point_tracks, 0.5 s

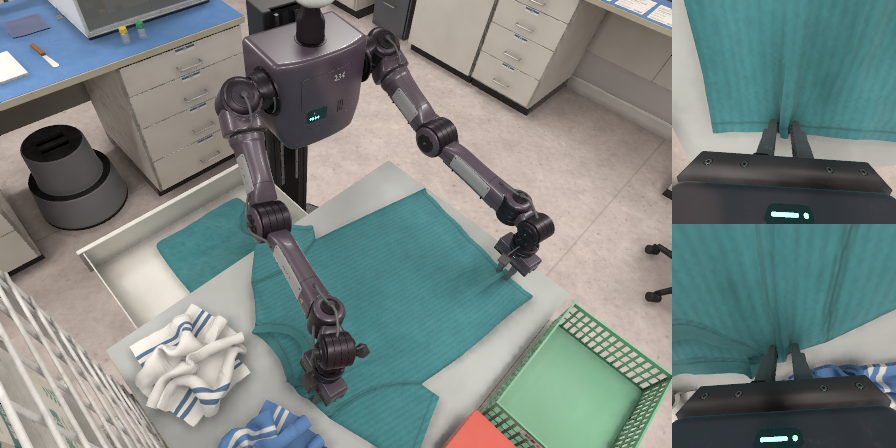R -50 389 987, -24 68 69, 55 68 -48, 20. L 481 139 1228, -7 61 79, -55 -69 48, 19. Base. Camera 1816, 7 -61 -79
0: (324.7, 369.1, 0.903)
1: (308.8, 384.7, 0.996)
2: (317.8, 399.8, 0.977)
10: (520.1, 247.9, 1.133)
11: (498.0, 266.4, 1.237)
12: (508.1, 276.5, 1.219)
base: (0.000, 0.000, 0.000)

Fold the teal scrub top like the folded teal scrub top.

0: (324.3, 370.1, 0.905)
1: (309.3, 387.1, 0.996)
2: (316.5, 399.1, 0.981)
10: (519.6, 248.8, 1.136)
11: (498.2, 268.1, 1.239)
12: (506.4, 276.4, 1.224)
